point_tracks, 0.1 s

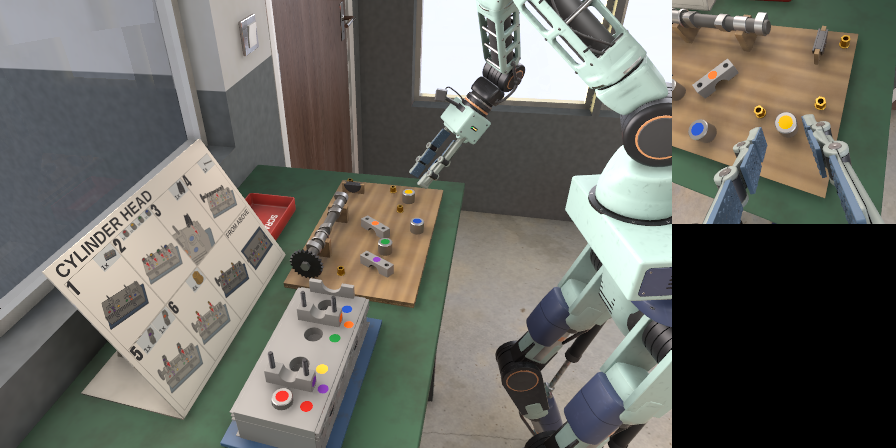R 203 -118 1234, -56 75 35, -21 -54 81, 44. Base. Camera 688, -6 -83 -56
0: (454.9, 130.9, 1.192)
1: (426.8, 178.9, 1.208)
2: (417.2, 166.2, 1.261)
base: (0.000, 0.000, 0.000)

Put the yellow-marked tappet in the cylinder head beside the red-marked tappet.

0: (448.2, 137.3, 1.199)
1: (420.4, 185.0, 1.215)
2: (411.2, 172.1, 1.267)
